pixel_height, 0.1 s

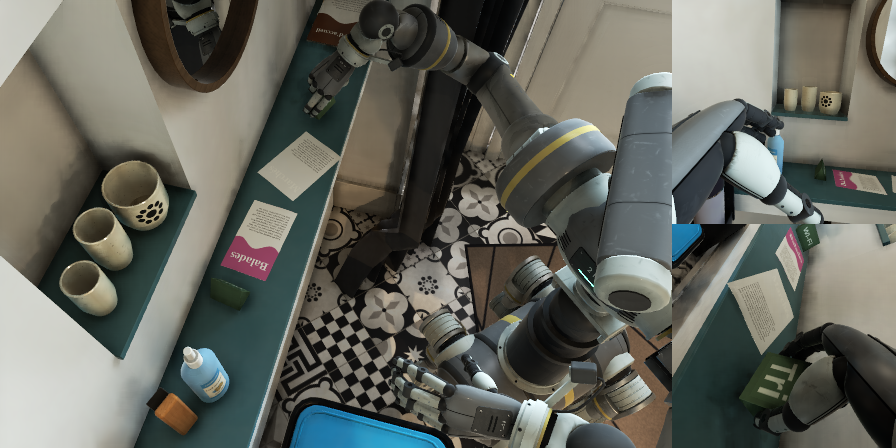R -30 901 798, -36 90 24, -56 0 -83, 55, tips 13 7 105, 20 75 106, 5 74 105, -8 35 47, -18 35 42. L 120 695 197, -39 58 72, 91 38 19, 81, tips 13 10 103, 18 -89 104, 3 -89 105, -11 -90 102, -24 -88 86. Camera 954, 0 87 49, 100 0 0

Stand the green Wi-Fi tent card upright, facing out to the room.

R320100049500488500485t500514499i500496500m500490499r500500500l500500500 L434363258
